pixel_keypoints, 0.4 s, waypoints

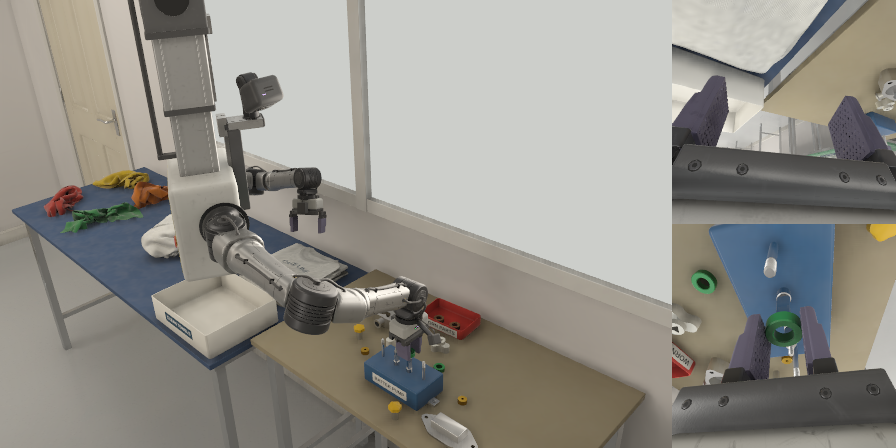R 190 328 1660, 6 89 45, -73 35 -59, 30. L -96 16 2185, 0 99 12, 91 5 -42, 94. Base. Camera 1173, -6 -89 -45

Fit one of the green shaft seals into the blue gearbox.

R571634503577686501566696505 L471453500
